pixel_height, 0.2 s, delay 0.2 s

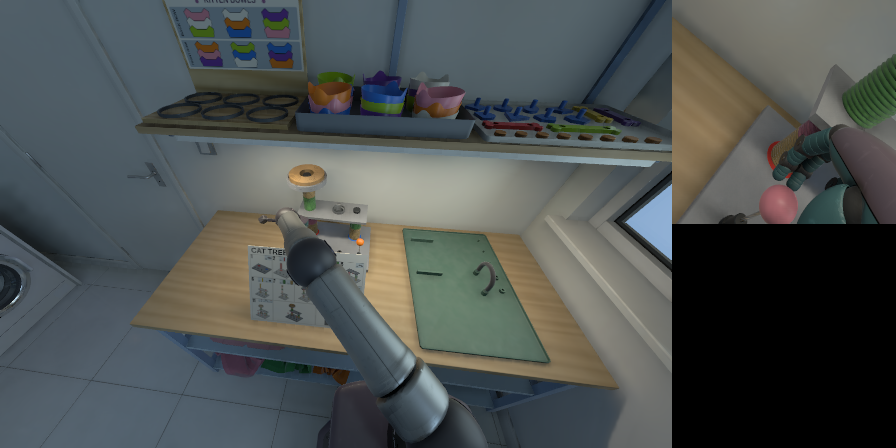R -172 717 687, 1 100 3, 7 -3 100, 45, tips 15 17 124, 24 77 125, 6 76 125, -10 40 64, -22 39 58. Base. Camera 863, 0 69 73, 100 0 0

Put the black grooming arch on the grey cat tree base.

R299225204500504500490t500505500i500496500m500496500r500500502l500500501 B500500500
